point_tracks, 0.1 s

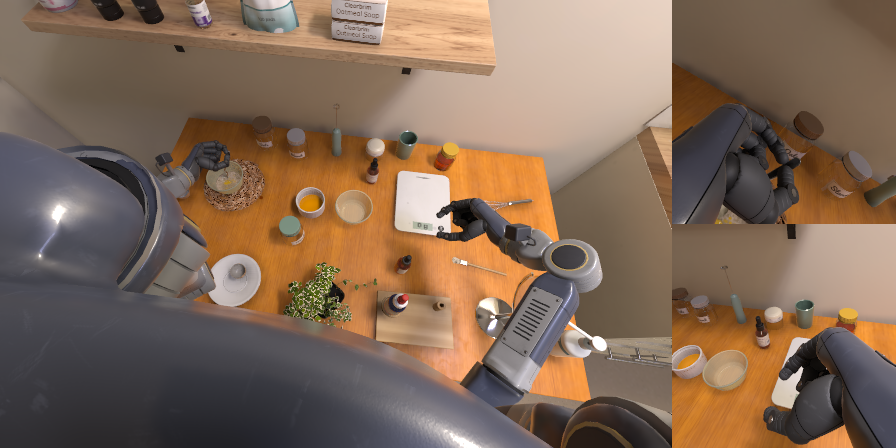R 238 1 613, -65 21 73, 15 -91 39, 19, tips 15 23 124, 15 71 126, 6 43 74, -10 40 66, -21 39 59. L -312 -205 812, 86 -16 48, 37 85 -38, 0, tips 18 -36 107, 20 -54 107, 6 -45 65, -10 -42 57, -21 -41 52. Base. Head 22 66. Camera 782, 0 -41 -91
0: (499.8, 210.2, 0.525)
1: (441.5, 231.3, 0.605)
2: (441.4, 215.4, 0.621)
3: (0.015, 0.023, 0.124)
4: (0.015, 0.071, 0.126)
5: (0.006, 0.043, 0.074)
6: (-0.010, 0.040, 0.066)
7: (-0.021, 0.039, 0.059)
10: (184.1, 155.4, 0.753)
11: (230.4, 156.4, 0.808)
12: (228.9, 151.3, 0.815)
13: (0.018, -0.036, 0.107)
14: (0.020, -0.054, 0.107)
15: (0.006, -0.045, 0.065)
16: (-0.010, -0.042, 0.057)
17: (-0.021, -0.041, 0.052)
base: (0.000, 0.000, 0.000)
head: (0.387, 1.150)

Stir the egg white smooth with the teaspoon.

0: (499.5, 210.1, 0.525)
1: (441.2, 231.3, 0.605)
2: (441.1, 215.3, 0.621)
3: (0.015, 0.022, 0.124)
4: (0.015, 0.071, 0.125)
5: (0.006, 0.043, 0.073)
6: (-0.010, 0.041, 0.065)
10: (179.3, 159.8, 0.748)
11: (226.3, 160.5, 0.802)
12: (224.8, 155.3, 0.810)
13: (0.018, -0.040, 0.104)
14: (0.019, -0.051, 0.106)
15: (0.006, -0.044, 0.064)
16: (-0.011, -0.042, 0.057)
head: (0.386, 1.149)
